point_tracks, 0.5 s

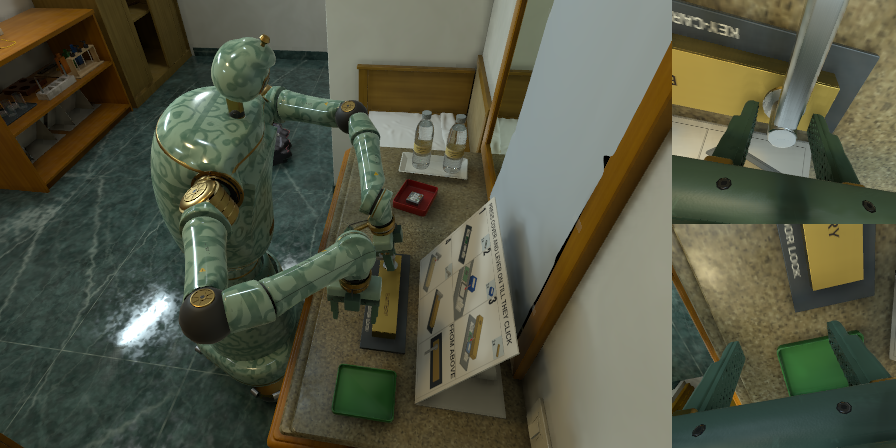R 43 207 950, 3 73 68, 99 9 -14, 76. L 151 97 1143, 26 72 64, 15 -69 71, 46. Base. Camera 930, -3 -72 -69
0: (353.6, 280.6, 0.868)
1: (333.0, 311.6, 0.956)
2: (374.7, 316.6, 0.943)
10: (381.9, 227.0, 1.066)
11: (390.7, 249.5, 1.166)
12: (389.3, 267.4, 1.120)
base: (0.000, 0.000, 0.000)

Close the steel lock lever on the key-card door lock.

0: (353.3, 280.5, 0.868)
1: (332.9, 311.6, 0.957)
2: (374.6, 316.6, 0.943)
10: (381.7, 220.9, 1.051)
11: (390.9, 243.9, 1.152)
12: (389.3, 262.6, 1.104)
